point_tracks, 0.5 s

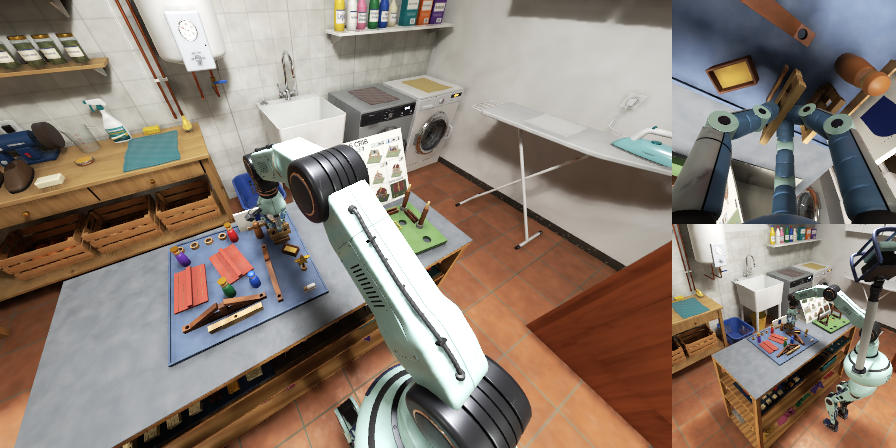R -210 5 808, 0 68 73, -45 -65 61, 5, tips 0 -14 147, 7 6 146, -7 5 146. Base. Camera 684, 0 -69 -73
0: (269.7, 199.1, 0.720)
1: (277.7, 226.8, 0.800)
2: (275.7, 222.2, 0.815)
3: (0.000, -0.014, 0.147)
4: (0.007, 0.006, 0.146)
5: (-0.007, 0.005, 0.146)
base: (0.000, 0.000, 0.000)

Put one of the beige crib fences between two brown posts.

0: (269.1, 197.1, 0.714)
1: (277.1, 224.7, 0.795)
2: (275.5, 221.1, 0.807)
3: (0.000, -0.005, 0.143)
4: (0.002, -0.001, 0.143)
5: (-0.001, -0.004, 0.141)
